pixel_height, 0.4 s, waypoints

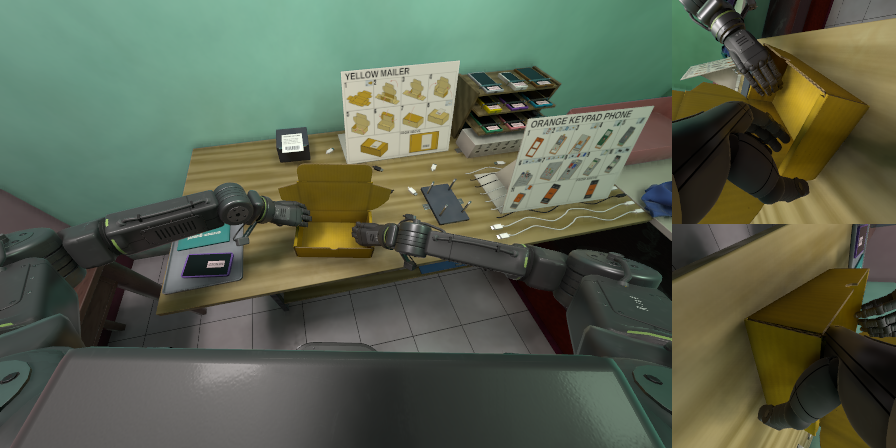R 100 586 343, 14 71 69, -97 22 -4, 41, tips 13 10 104, 17 66 105, 3 62 105, -10 65 103, -23 64 93. L -118 538 350, 1 90 44, -100 -1 5, 42, tips 12 -12 105, 18 -68 105, 3 -66 105, -10 -67 103, -24 -68 92. Base. Head 1 57. Camera 610, 0 84 54, 100 0 0

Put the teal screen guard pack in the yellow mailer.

R374224090454505530509t500498501i500506500m500508501r500506499l500508499 L286218108472458478538t500521499i500481500m500478500r500478499l500482494 B500500500 E499500
